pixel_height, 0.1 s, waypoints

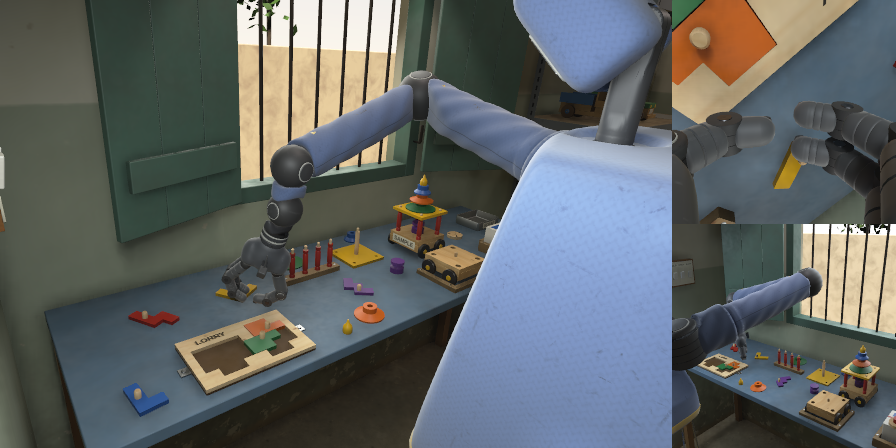R -178 567 940, -33 93 14, -94 -34 3, 13, tips 0 -19 158, 15 16 160, -15 17 160. Camera 619, 2 36 93, 100 -5 0

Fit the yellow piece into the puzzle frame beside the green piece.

R245290051501523485501t500500500i500500500m500501500
